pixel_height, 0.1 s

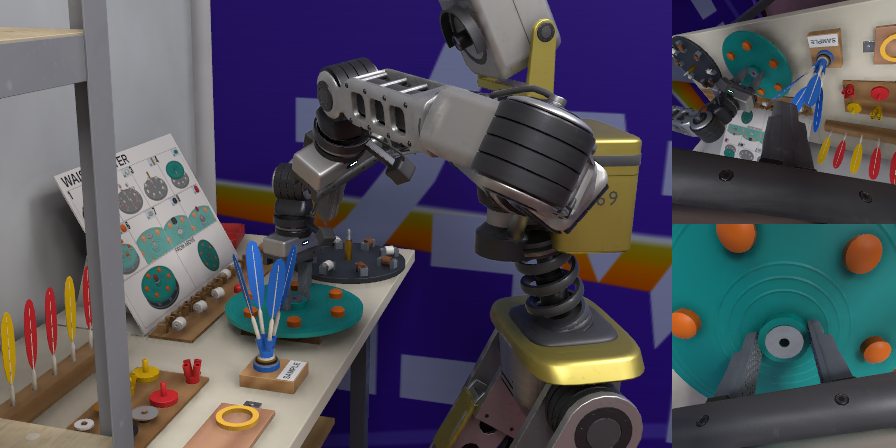R -67 538 1382, 0 100 -1, -58 0 -81, 43. L -8 291 1070, -12 82 56, -71 33 -63, 0. Base. Camera 582, 0 28 96, 100 -1 0

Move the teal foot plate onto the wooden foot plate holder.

R294299043500500500490 L327208291 B500500500
